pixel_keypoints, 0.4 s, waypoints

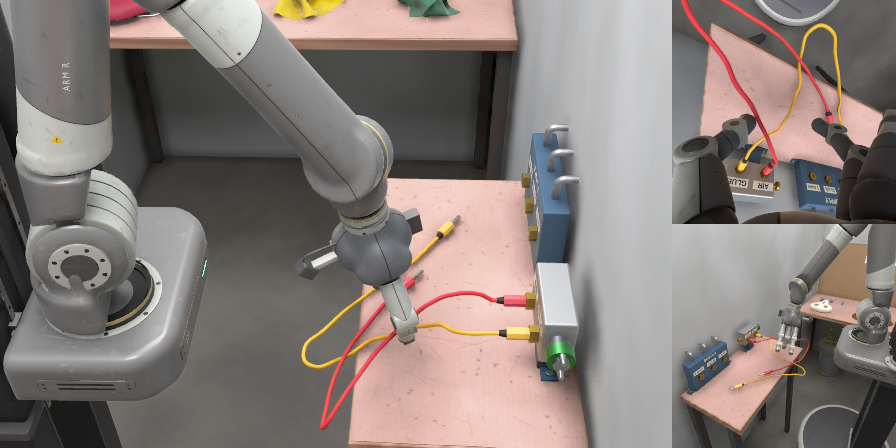R 74 107 1178, 22 65 72, -33 -65 69, 76, tips 0 -51 175, 30 125 157, 0 49 178, -30 125 157. Camera 969, -4 -76 -65

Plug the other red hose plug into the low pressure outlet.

R536489497569602504545545493t500510489i500500501m500490489r500500500
